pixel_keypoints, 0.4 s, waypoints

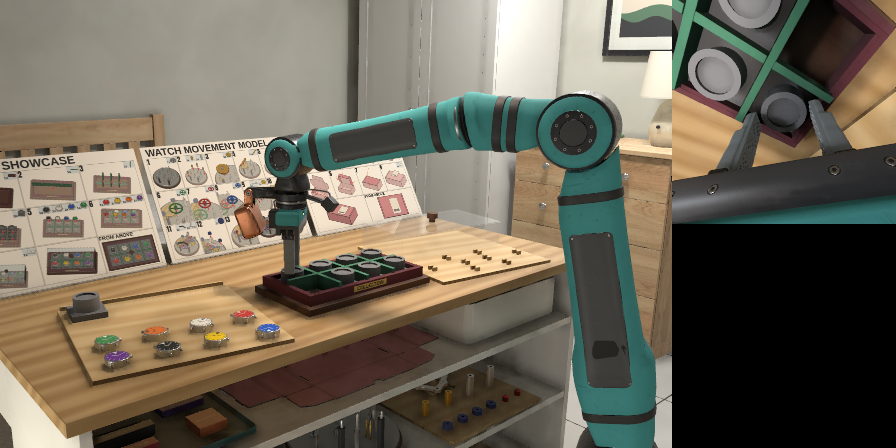R -91 82 1429, -1 97 24, -10 24 -97, 53. Base. Camera 485, 1 -97 -23

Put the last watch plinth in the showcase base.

R387470465394551465384566464 B500500500
